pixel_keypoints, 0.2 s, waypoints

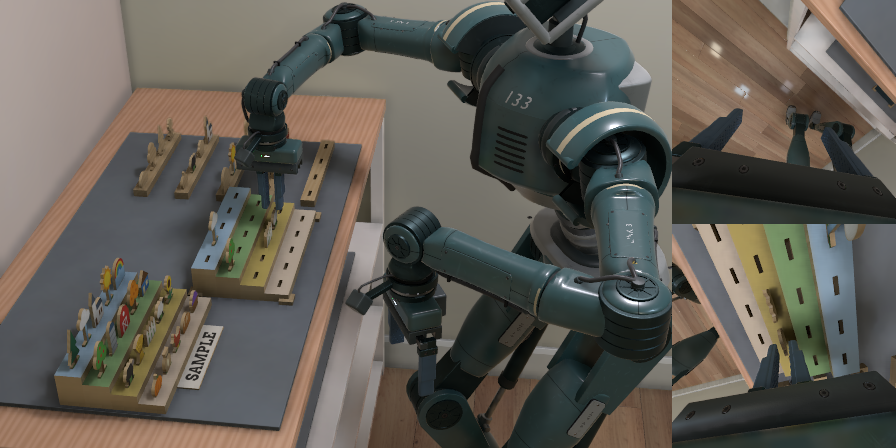R -115 -41 2034, 3 85 53, -97 -9 21, 15. L 105 191 1575, 2 85 53, -29 -50 82, 110. Base. Camera 1129, -2 -85 -53

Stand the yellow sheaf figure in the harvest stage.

R431361503445453500425444506 L574597500 B500500500
